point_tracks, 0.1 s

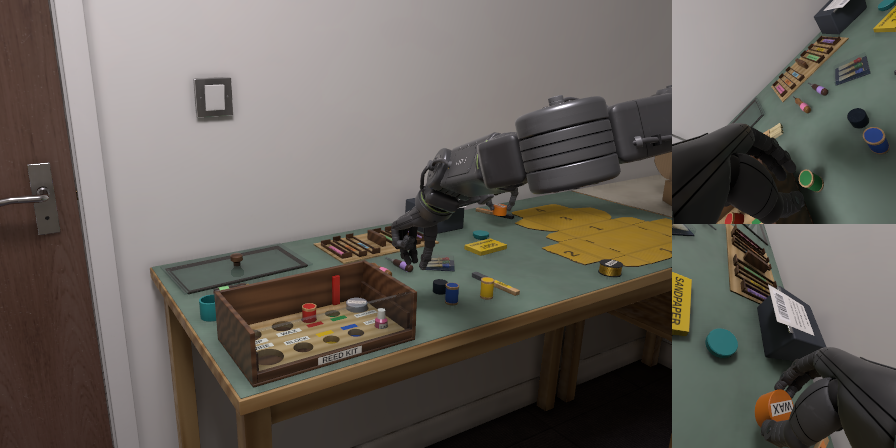R 444 -48 1575, 5 90 43, -96 -8 26, 30, tips 13 19 104, 20 61 105, 5 62 105, -9 36 47, -18 35 43. L 146 66 1052, -1 96 28, 51 24 -82, 19, tips 13 -24 104, 20 -55 105, 6 -55 105, -8 -34 55, -18 -32 50. Base. Camera 500, 0 -95 -31
0: (503.3, 163.1, 1.524)
1: (509.4, 205.8, 1.569)
2: (490.3, 204.5, 1.582)
3: (0.013, 0.019, 0.104)
4: (0.020, 0.061, 0.105)
5: (0.005, 0.062, 0.105)
6: (-0.009, 0.036, 0.047)
7: (-0.018, 0.035, 0.043)
10: (419.2, 194.6, 1.019)
11: (423.0, 262.8, 1.036)
12: (409.5, 256.4, 1.068)
13: (0.013, -0.024, 0.104)
14: (0.020, -0.055, 0.105)
15: (0.006, -0.055, 0.105)
16: (-0.008, -0.034, 0.055)
17: (-0.018, -0.032, 0.050)
base: (0.000, 0.000, 0.000)

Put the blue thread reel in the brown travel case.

0: (503.4, 163.0, 1.523)
1: (506.5, 205.5, 1.570)
2: (493.2, 204.6, 1.580)
3: (0.013, 0.029, 0.102)
4: (0.019, 0.057, 0.104)
5: (0.005, 0.055, 0.103)
6: (-0.009, 0.035, 0.047)
10: (441.9, 199.0, 1.061)
11: (443.8, 264.3, 1.079)
12: (433.1, 257.4, 1.114)
17: (-0.018, -0.032, 0.049)
